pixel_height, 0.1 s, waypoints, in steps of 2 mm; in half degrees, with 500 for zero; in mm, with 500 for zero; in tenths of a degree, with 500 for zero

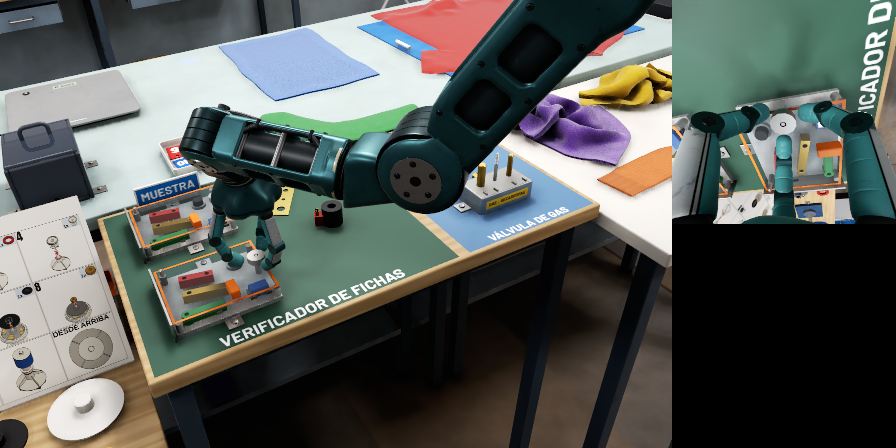R -157 553 710, -2 100 1, -25 0 -97, 35, tips 0 -26 152, 22 13 152, -22 13 152. Base. Camera 1479, -4 58 81, 100 6 0

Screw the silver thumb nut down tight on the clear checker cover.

R255253462500422497491t500505500i497498500m504498500 B500500500
